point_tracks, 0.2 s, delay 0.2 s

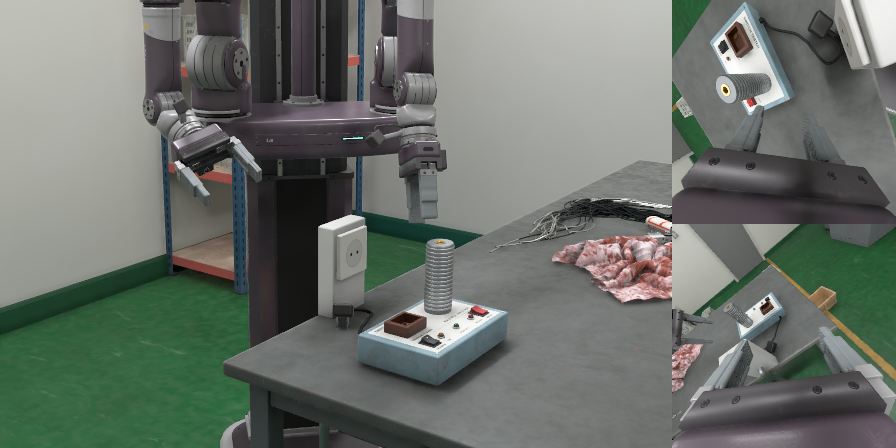R -182 -69 1584, 60 65 -46, -80 42 -44, 94. L 153 -17 1621, 5 99 -11, -24 12 96, 55. Camera 615, 1 -96 -27
0: (192.9, 140.7, 1.640)
1: (257.0, 170.3, 1.609)
2: (201.0, 196.6, 1.559)
10: (417.7, 146.5, 1.634)
11: (414.8, 216.0, 1.657)
12: (429.1, 210.6, 1.585)

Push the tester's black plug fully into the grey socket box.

0: (193.1, 140.8, 1.640)
1: (257.2, 170.4, 1.609)
2: (201.2, 196.6, 1.559)
10: (411.4, 178.2, 1.646)
11: (403.3, 247.8, 1.646)
12: (409.9, 236.4, 1.575)
